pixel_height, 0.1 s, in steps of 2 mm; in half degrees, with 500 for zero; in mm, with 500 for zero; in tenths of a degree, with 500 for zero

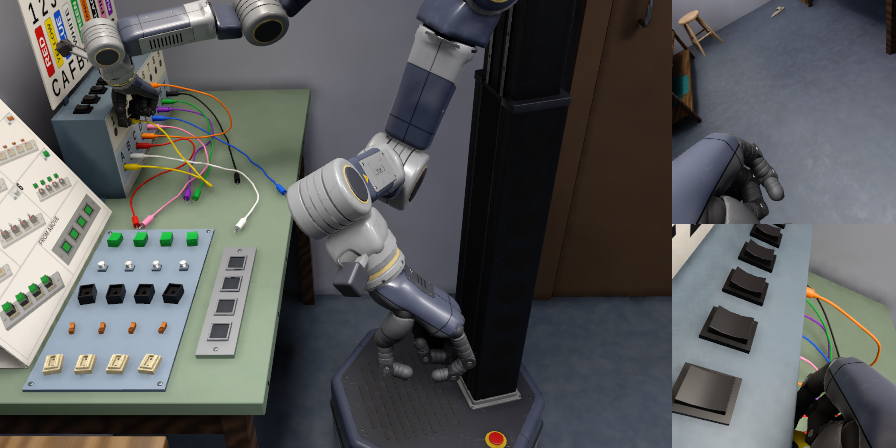R -462 620 1241, -20 98 -8, 27 14 95, 0, tips 13 37 105, 19 56 108, 7 45 63, -10 43 56, -22 41 51. L 74 576 492, -9 97 -22, -100 -7 6, 10, tips 18 -29 106, 18 -65 107, 6 -43 74, -10 -40 66, -22 -39 59. Base. Camera 1531, -2 58 81, 100 4 0

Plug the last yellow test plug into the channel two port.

R129125456500500500500t504512493i502487492m500500500r500500500l500500500 L418381477500500500501t500500500i500500500m500500500r500500500l500500499 B500500500
